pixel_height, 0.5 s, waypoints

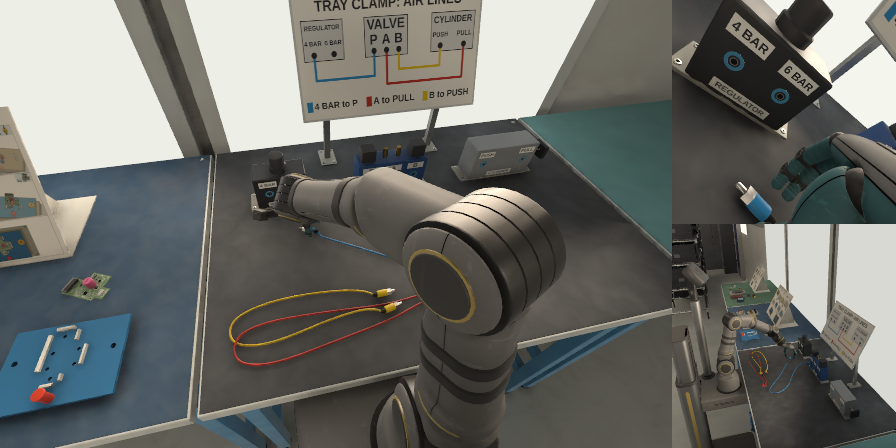R -53 531 459, 0 100 0, 19 0 98, 29, tips 12 19 104, 18 61 105, 3 61 105. Base. Head -12 49. Camera 555, 0 75 66, 100 0 0

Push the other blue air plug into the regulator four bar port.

R312228012500499501501t500500500i499501500m500500500
